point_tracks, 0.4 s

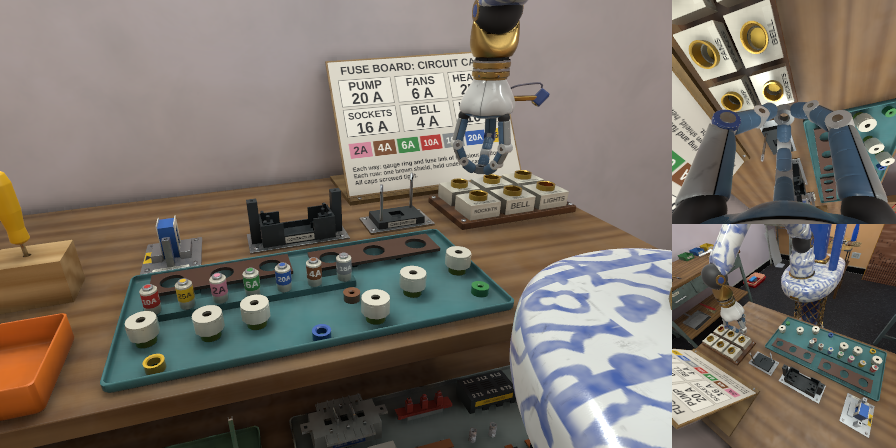R 261 -107 802, 3 91 41, -50 37 -78, 18, tips 0 -17 146, 15 8 146, -14 8 146. Base. Camera 371, -4 -90 -43
0: (487.2, 95.0, 0.752)
1: (482.6, 160.7, 0.817)
2: (477.3, 166.3, 0.787)
3: (0.000, -0.017, 0.146)
4: (0.015, 0.008, 0.146)
5: (-0.014, 0.008, 0.146)
base: (0.000, 0.000, 0.000)

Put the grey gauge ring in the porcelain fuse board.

0: (486.9, 105.2, 0.775)
1: (481.8, 169.2, 0.834)
2: (477.8, 172.7, 0.817)
3: (0.000, -0.006, 0.141)
4: (0.001, 0.001, 0.138)
5: (0.000, 0.000, 0.138)
